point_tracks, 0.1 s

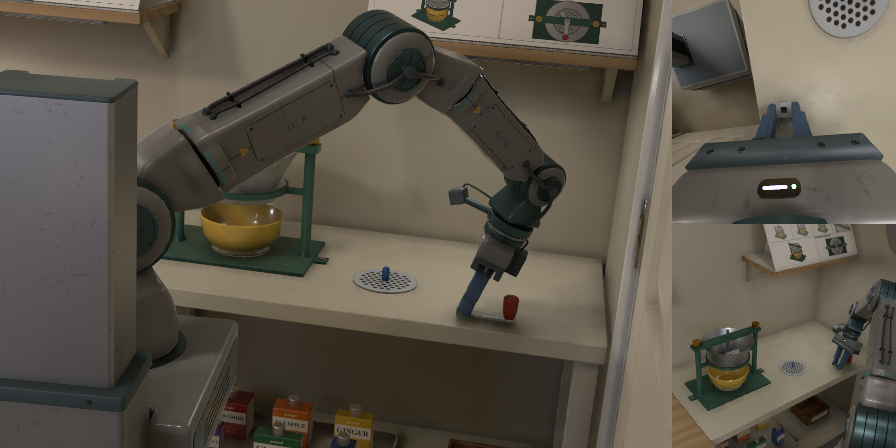R 199 120 1697, -39 85 36, 25 -28 93, 21. Camera 1468, 6 -95 -31
0: (501.9, 235.8, 1.653)
1: (464.6, 307.2, 1.678)
2: (468.4, 297.9, 1.716)

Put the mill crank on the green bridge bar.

0: (503.3, 223.0, 1.647)
1: (466.9, 292.5, 1.681)
2: (468.8, 288.1, 1.700)
